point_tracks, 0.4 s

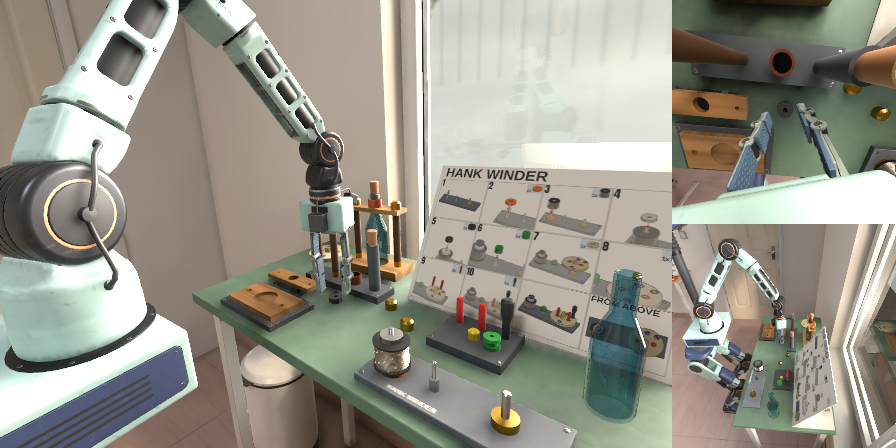R -7 125 779, 8 96 28, 91 4 -41, 46. Base. Camera 1157, -8 -96 -27
0: (327.2, 228.0, 0.746)
1: (318.0, 280.1, 0.793)
2: (346.2, 283.6, 0.765)
base: (0.000, 0.000, 0.000)

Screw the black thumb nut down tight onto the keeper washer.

0: (329.2, 237.7, 0.751)
1: (319.9, 289.0, 0.797)
2: (348.0, 292.7, 0.770)
